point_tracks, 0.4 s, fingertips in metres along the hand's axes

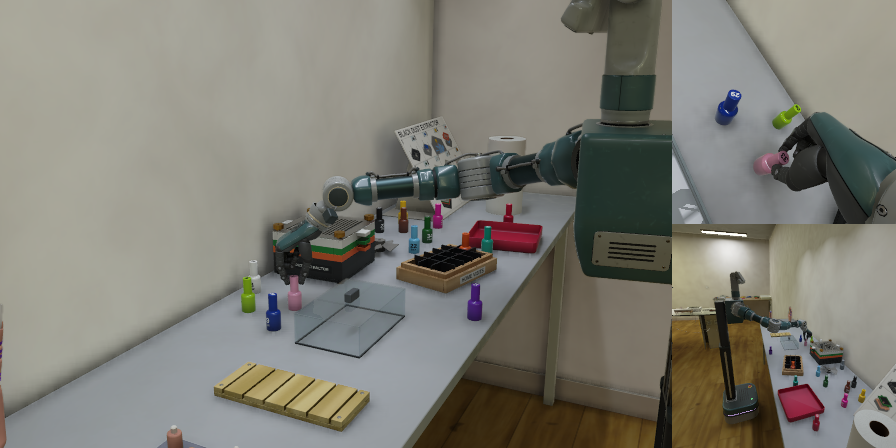R -97 126 1531, 2 97 26, -100 3 -2, 6, tips 15 31 125, 15 62 126, 6 44 74, -10 40 66, -22 39 59. Base. Camera 1488, -2 -96 -27
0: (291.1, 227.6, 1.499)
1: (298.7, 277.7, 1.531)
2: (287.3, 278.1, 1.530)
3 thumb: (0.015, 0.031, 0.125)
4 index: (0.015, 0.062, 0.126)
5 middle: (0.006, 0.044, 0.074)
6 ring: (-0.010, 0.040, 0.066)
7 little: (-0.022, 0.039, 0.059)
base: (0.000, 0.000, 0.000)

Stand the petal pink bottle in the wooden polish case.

0: (291.2, 221.2, 1.496)
1: (297.4, 271.6, 1.528)
2: (288.7, 271.8, 1.527)
3 thumb: (0.016, 0.048, 0.120)
4 index: (0.018, 0.046, 0.121)
5 middle: (0.006, 0.044, 0.069)
6 ring: (-0.010, 0.040, 0.061)
7 little: (-0.020, 0.039, 0.055)
